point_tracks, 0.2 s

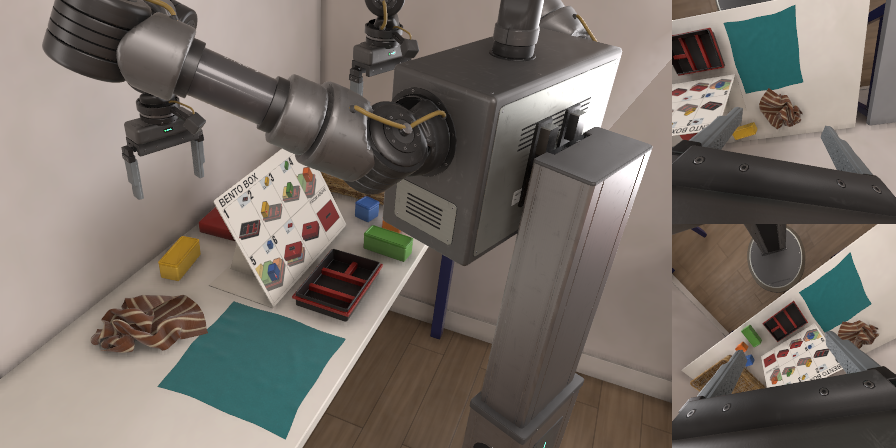R 83 -231 1165, -2 84 54, -74 35 -57, 110. L -297 -78 1073, -2 84 54, -74 35 -58, 110. Base. Camera 977, 2 -84 -54
0: (382.0, 41.7, 1.099)
1: (400.6, 96.1, 1.202)
2: (353.7, 112.1, 1.127)
10: (159.2, 116.6, 1.007)
11: (134.4, 191.2, 1.035)
12: (199.9, 168.5, 1.110)
base: (0.000, 0.000, 0.000)

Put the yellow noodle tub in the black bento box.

0: (381.0, 41.5, 1.101)
1: (399.7, 95.8, 1.204)
2: (352.8, 111.7, 1.129)
10: (158.6, 116.3, 1.009)
11: (133.9, 190.8, 1.037)
12: (199.4, 168.2, 1.112)
base: (0.029, 0.000, -0.029)
